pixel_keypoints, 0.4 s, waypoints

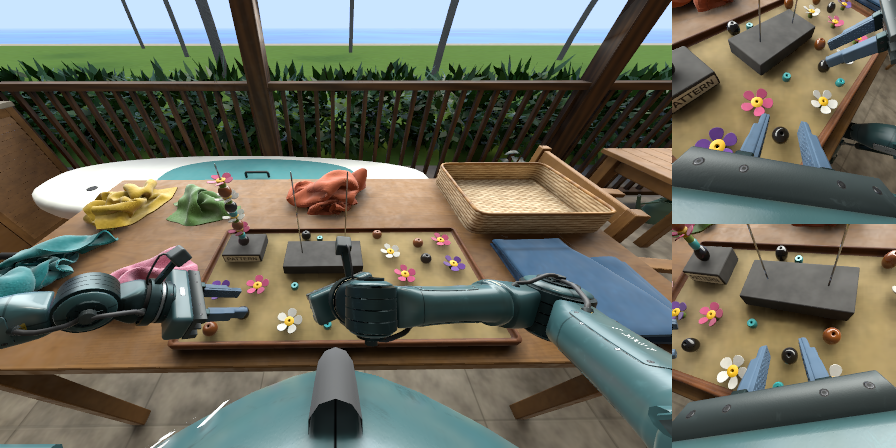R -16 142 473, -28 19 94, 90 -29 33, 41. L -202 159 454, 63 27 73, 51 56 -65, 40. Base. Head 0 41. Camera 483, 0 -75 -66

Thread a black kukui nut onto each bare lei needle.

R511623563482618552504603545 L340629556408645551402613538
